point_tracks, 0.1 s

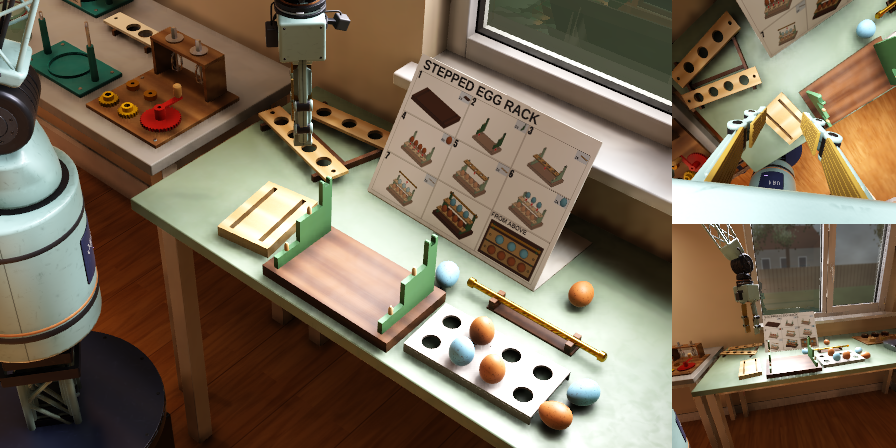R -64 -191 2015, -1 76 65, 9 64 -76, 70. Base. Camera 1390, 1 -76 -65
0: (299.8, 65.1, 1.938)
1: (298.8, 106.9, 2.049)
2: (302.0, 134.5, 1.981)
base: (0.000, 0.000, 0.000)

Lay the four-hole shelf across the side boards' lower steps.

0: (297.2, 63.0, 1.979)
1: (300.4, 102.7, 2.093)
2: (295.3, 131.7, 2.021)
